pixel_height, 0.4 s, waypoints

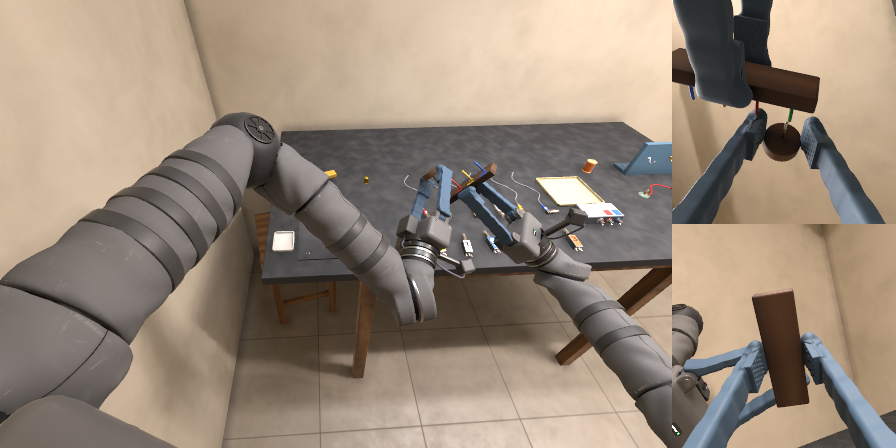R 259 365 477, -74 -54 40, 47 1 88, 32. L 197 368 511, 32 -27 91, -42 82 39, 33. Camera 631, 0 69 72, 100 0 0

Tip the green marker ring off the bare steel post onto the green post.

R471188266500500500489 L423176264499498493491
